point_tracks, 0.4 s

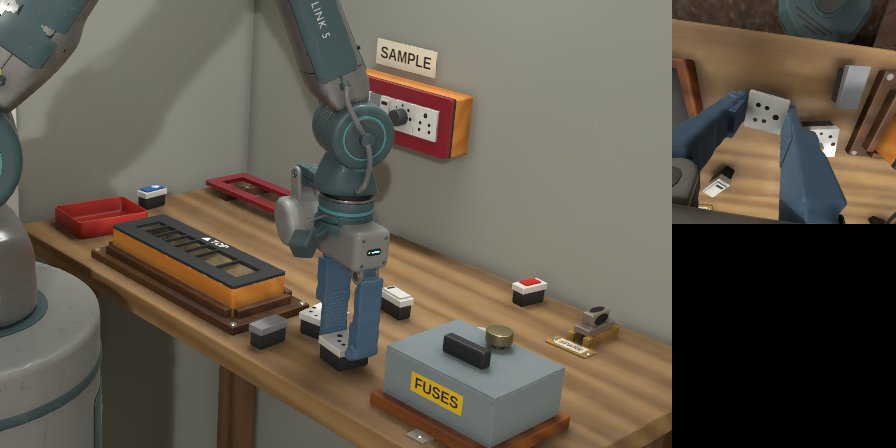R -1 130 1315, -8 94 32, -55 -31 78, 43. Camera 581, 7 -94 -33
0: (342.4, 237.7, 1.277)
1: (349.4, 344.3, 1.291)
2: (319.7, 323.4, 1.340)

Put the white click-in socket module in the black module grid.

0: (337.1, 200.0, 1.275)
1: (339.1, 305.9, 1.291)
2: (319.1, 288.6, 1.336)
